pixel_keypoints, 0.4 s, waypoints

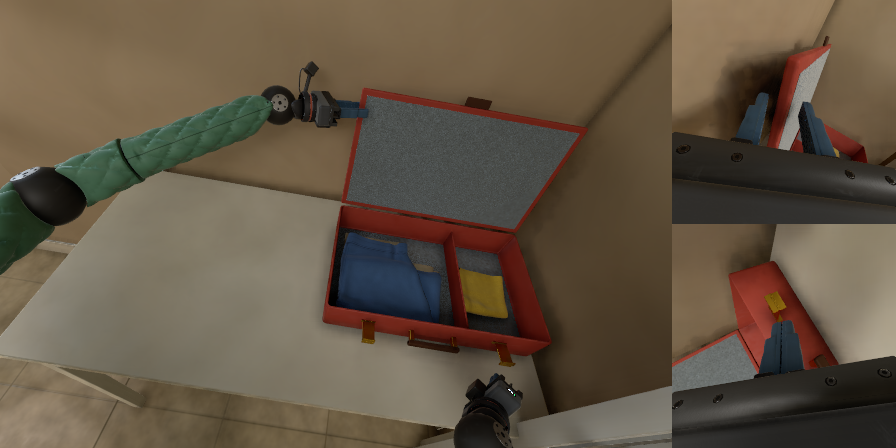R 353 346 670, 55 -7 83, -48 79 38, 0. L 62 -292 778, 96 -6 28, 25 65 -72, 36. Base. Camera 799, 12 -64 -76

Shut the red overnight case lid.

R650786507663733502655743507 L480325501 B500500500
